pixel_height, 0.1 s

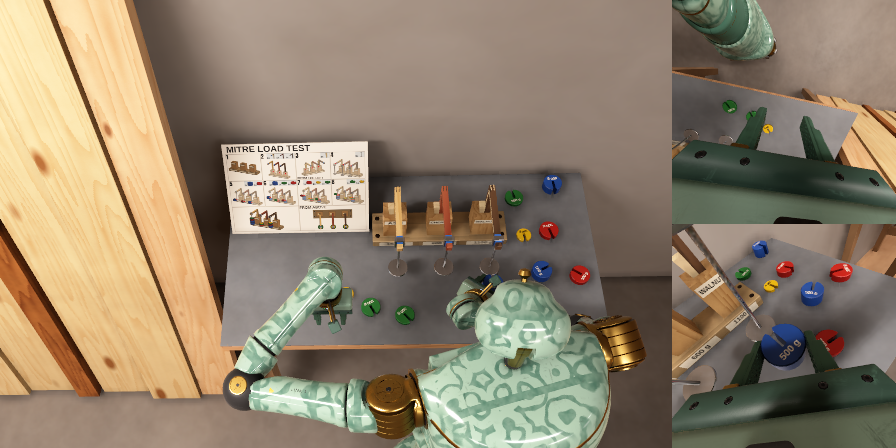R 349 1857 829, 49 61 63, 79 -1 -61, 55. L -88 1651 653, 1 100 -7, -100 2 2, 48. Base. Camera 1961, -4 87 49, 100 5 0

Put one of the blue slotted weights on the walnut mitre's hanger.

R492281104500500500490 L330318310 B500500500
